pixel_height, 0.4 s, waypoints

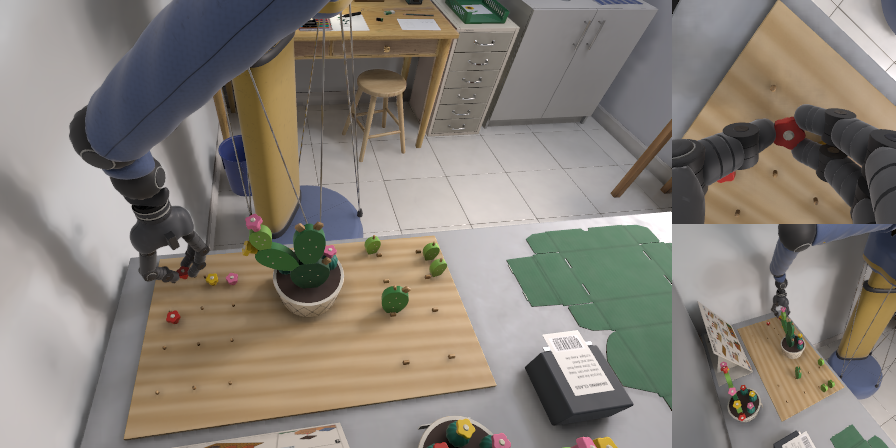R -301 675 452, -1 100 -1, 72 1 69, 12, tips 0 -17 175, 15 17 177, -15 18 178. Base. Camera 740, 3 75 66, 100 -4 0

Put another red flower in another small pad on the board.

R244225121502478499488t500518492i500486494m500485494 B500500500
